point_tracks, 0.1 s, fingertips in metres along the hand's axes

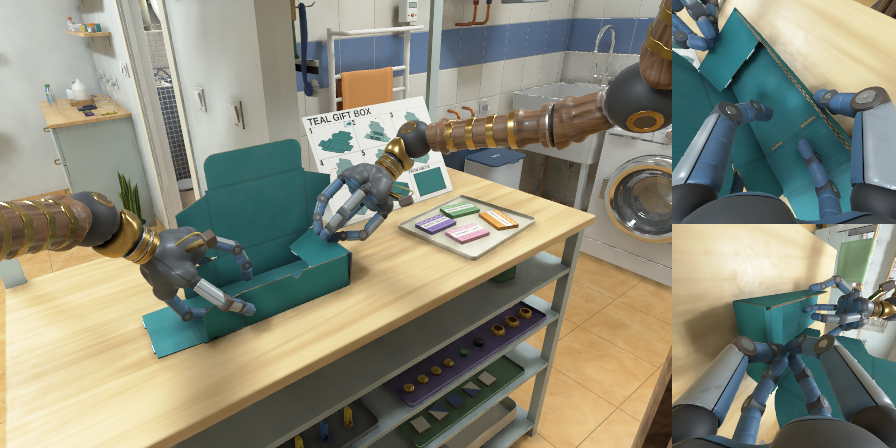R -17 22 915, -67 73 -13, -74 -66 10, 7, tips 0 -8 173, 16 1 177, 1 19 178, -10 6 174. L -196 124 827, 60 47 65, 54 36 -76, 145, tips 0 68 179, 35 0 179, 0 -96 181, -43 0 179. Base. Camera 1377, -4 -90 -44
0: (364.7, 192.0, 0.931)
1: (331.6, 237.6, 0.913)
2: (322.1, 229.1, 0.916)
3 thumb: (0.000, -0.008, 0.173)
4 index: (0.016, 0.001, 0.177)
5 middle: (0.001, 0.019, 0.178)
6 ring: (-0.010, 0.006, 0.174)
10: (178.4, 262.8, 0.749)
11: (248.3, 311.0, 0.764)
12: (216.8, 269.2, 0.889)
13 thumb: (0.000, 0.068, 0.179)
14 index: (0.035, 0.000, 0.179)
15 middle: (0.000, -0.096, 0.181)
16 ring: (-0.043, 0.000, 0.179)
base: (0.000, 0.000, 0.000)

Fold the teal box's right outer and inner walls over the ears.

0: (364.3, 184.4, 0.926)
1: (342.6, 239.7, 0.910)
2: (313.7, 215.8, 0.917)
3 thumb: (0.000, -0.040, 0.179)
4 index: (0.040, 0.000, 0.178)
5 middle: (0.000, 0.041, 0.179)
6 ring: (-0.040, 0.002, 0.178)
10: (177.8, 265.5, 0.752)
11: (246.7, 310.1, 0.772)
12: (218.1, 272.7, 0.886)
13 thumb: (0.000, 0.058, 0.177)
15 middle: (0.000, -0.088, 0.183)
16 ring: (-0.057, 0.004, 0.181)
